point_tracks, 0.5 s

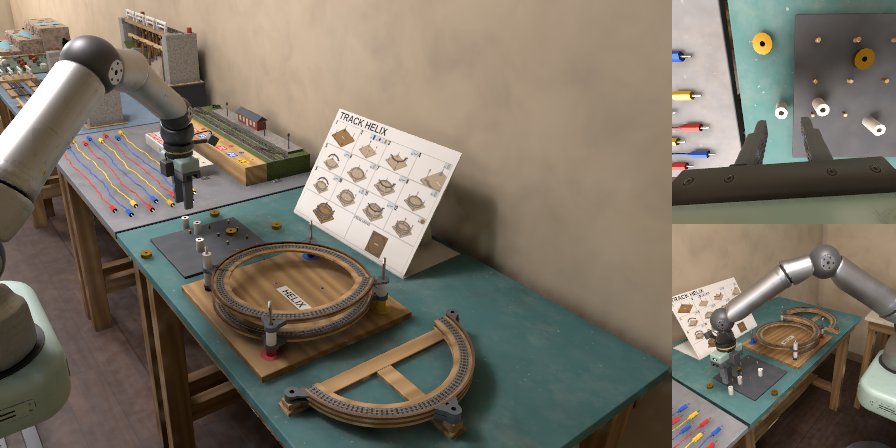R -376 -57 1465, -3 90 44, 65 35 -67, 39. Base. Camera 691, 3 -89 -45
0: (178.4, 153.9, 1.412)
1: (177.1, 196.0, 1.485)
2: (188.5, 203.8, 1.446)
base: (0.000, 0.000, 0.000)

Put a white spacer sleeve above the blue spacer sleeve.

0: (178.9, 157.6, 1.419)
1: (177.5, 199.4, 1.493)
2: (189.0, 207.2, 1.453)
